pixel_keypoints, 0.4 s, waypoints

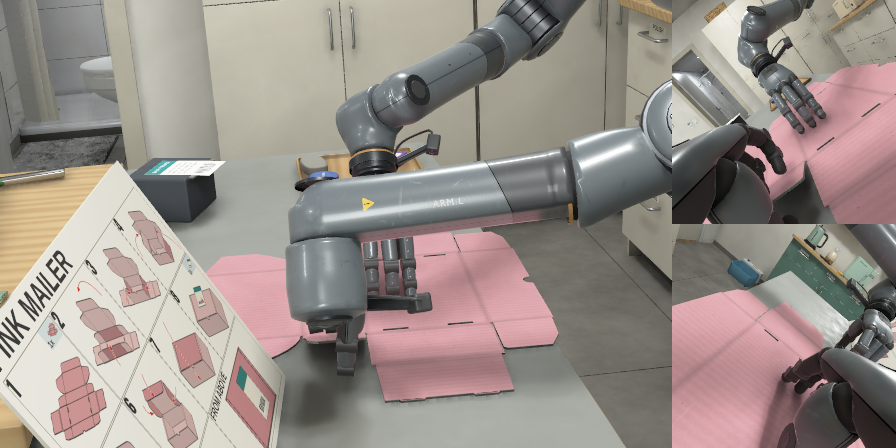R 79 70 1313, 6 95 29, 6 29 -95, 96, tips 16 -17 119, 29 106 123, 6 106 125, -18 107 121. L 9 135 1124, 5 76 64, 9 64 -77, 25, tips 18 -18 108, 27 -75 109, 6 -44 75, -13 -40 66. Base. Camera 1321, -7 -94 -35

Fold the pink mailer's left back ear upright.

R554461501554565504564616505t501500500i500500500m500506500r500500500 L499565506507701506504663503t500500500i500500500m500501500r500500500 B500500500
